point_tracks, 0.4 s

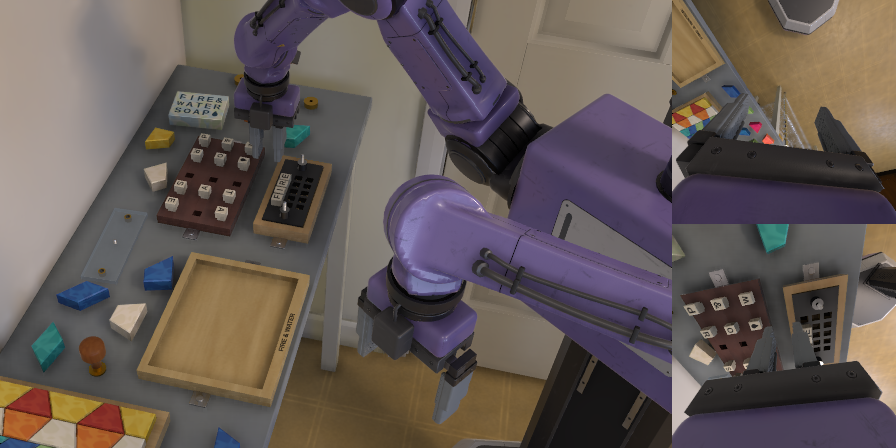R -112 -123 1375, -4 70 71, 98 18 -12, 25. L 71 149 833, -5 70 71, 68 55 -49, 94. Camera 973, 5 -70 -71
0: (266.0, 89.4, 1.289)
1: (254.0, 146.3, 1.378)
2: (280.7, 150.9, 1.372)
10: (421.5, 295.4, 0.747)
11: (449.0, 409.5, 0.805)
12: (366.6, 337.0, 0.860)

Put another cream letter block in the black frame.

0: (224.7, 71.8, 1.340)
1: (215.6, 127.8, 1.428)
2: (241.2, 132.2, 1.423)
10: (419.9, 294.8, 0.748)
11: (447.8, 408.9, 0.805)
12: (365.4, 336.6, 0.861)
